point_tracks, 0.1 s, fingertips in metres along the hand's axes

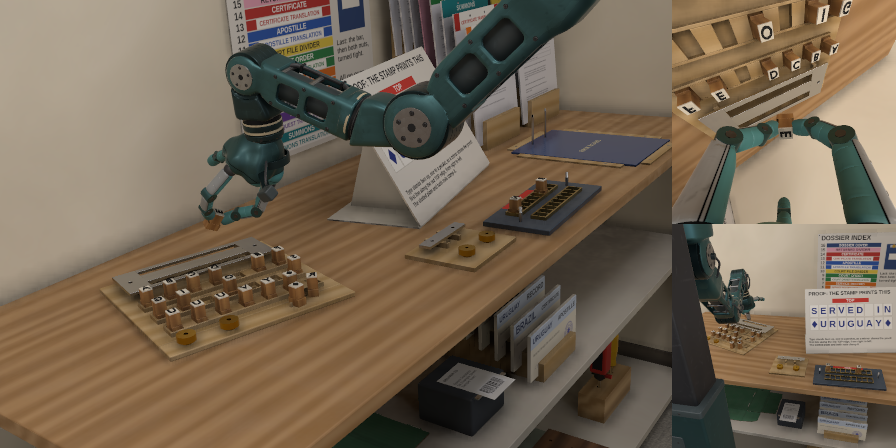R -185 -21 1283, -54 69 47, -82 -56 -11, 80, tips 0 -14 152, 16 9 151, -98 57 135. Base. Camera 519, -8 -94 -34
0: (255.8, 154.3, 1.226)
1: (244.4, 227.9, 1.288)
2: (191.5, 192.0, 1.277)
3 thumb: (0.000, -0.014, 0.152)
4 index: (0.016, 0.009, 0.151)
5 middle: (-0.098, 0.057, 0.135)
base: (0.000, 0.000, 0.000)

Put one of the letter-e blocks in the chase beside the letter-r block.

0: (266.1, 149.6, 1.230)
1: (240.7, 220.6, 1.283)
2: (206.5, 181.0, 1.295)
3 thumb: (0.000, -0.008, 0.149)
4 index: (0.008, 0.005, 0.148)
5 middle: (-0.099, 0.057, 0.134)
